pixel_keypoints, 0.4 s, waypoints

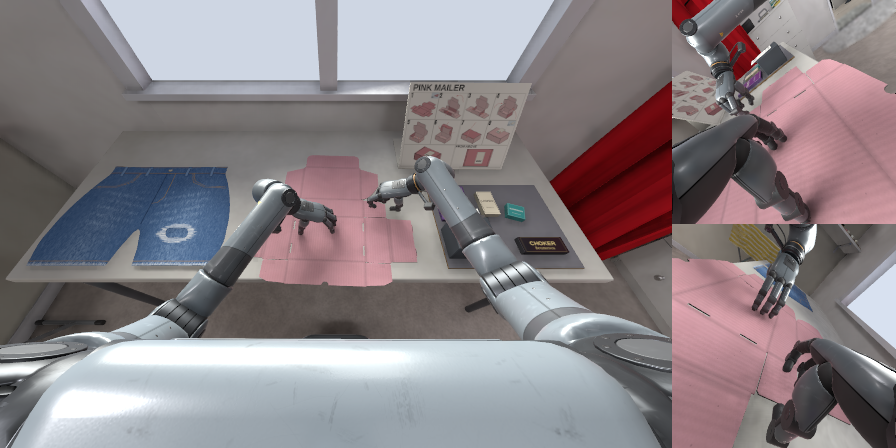R 167 -59 804, -12 49 86, -97 -26 1, 29, tips 17 15 108, 27 78 109, 6 44 75, -13 40 67. L -65 19 753, 2 52 86, -99 13 -6, 88, tips 17 7 124, 28 -99 125, 6 -97 124, -17 -99 121. Base. Camera 667, 0 -53 -85

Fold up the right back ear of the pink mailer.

R555445516553480514537473514t500499500i500500500m500500500r500500500 L476481521462514515497508518t501497501i500500500m500493502r500500500 B500500500
